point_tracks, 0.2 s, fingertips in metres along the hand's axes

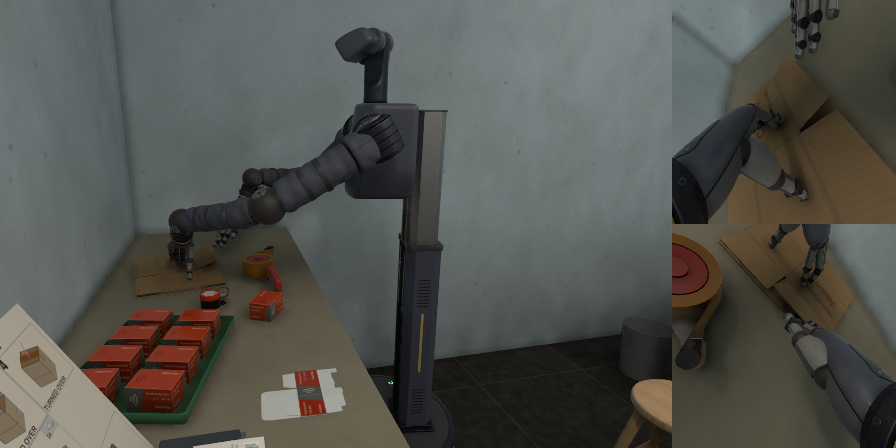R -331 54 1623, 23 89 39, -79 41 -47, 31, tips 55 104 74, 27 141 100, 6 159 95, -17 142 101, -39 122 87. L -475 147 1429, -4 95 30, 38 29 -88, 96, tips 15 12 123, 21 -106 124, 4 -106 125, -13 -107 122, -28 -104 102. Base. Camera 1320, 1 -97 -25
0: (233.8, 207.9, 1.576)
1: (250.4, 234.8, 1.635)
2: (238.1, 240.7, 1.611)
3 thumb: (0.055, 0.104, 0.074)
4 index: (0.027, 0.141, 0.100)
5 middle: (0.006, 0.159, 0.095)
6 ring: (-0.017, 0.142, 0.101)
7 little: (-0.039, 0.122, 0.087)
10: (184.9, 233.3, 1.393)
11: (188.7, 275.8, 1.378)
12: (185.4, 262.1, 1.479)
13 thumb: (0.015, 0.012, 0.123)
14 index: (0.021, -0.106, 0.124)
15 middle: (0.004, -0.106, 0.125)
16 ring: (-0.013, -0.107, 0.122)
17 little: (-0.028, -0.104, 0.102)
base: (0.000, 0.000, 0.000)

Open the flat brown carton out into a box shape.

0: (235.4, 214.3, 1.590)
1: (251.1, 241.2, 1.647)
2: (239.2, 246.7, 1.624)
4 index: (0.027, 0.143, 0.097)
5 middle: (0.005, 0.156, 0.099)
6 ring: (-0.018, 0.145, 0.097)
7 little: (-0.040, 0.124, 0.084)
10: (185.7, 239.8, 1.396)
11: (189.9, 281.8, 1.385)
12: (187.1, 268.3, 1.480)
13 thumb: (0.015, -0.012, 0.127)
15 middle: (0.006, -0.095, 0.127)
